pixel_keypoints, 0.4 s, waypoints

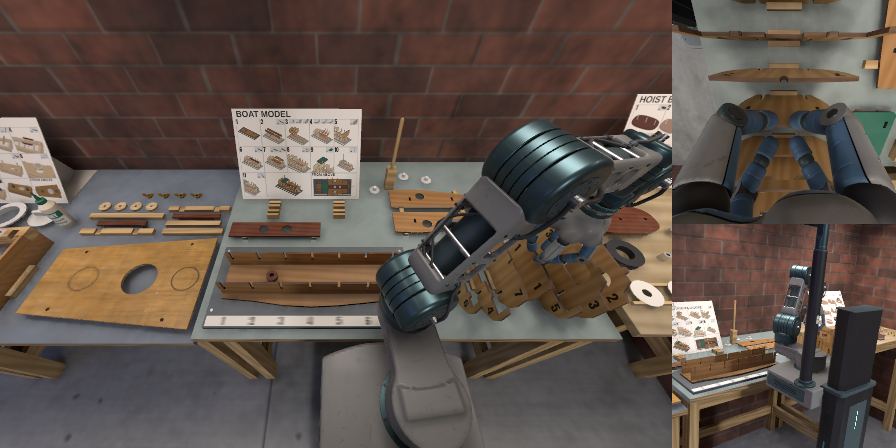R 506 68 648, 0 62 78, 70 -56 44, 26, tips 0 -23 157, 22 0 157, 0 22 157, -23 0 157. Base. Head 0 52. Camera 664, 0 -62 -78

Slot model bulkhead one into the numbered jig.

R712532626680578608688560609i500500500m500501500r500500500 B500500500
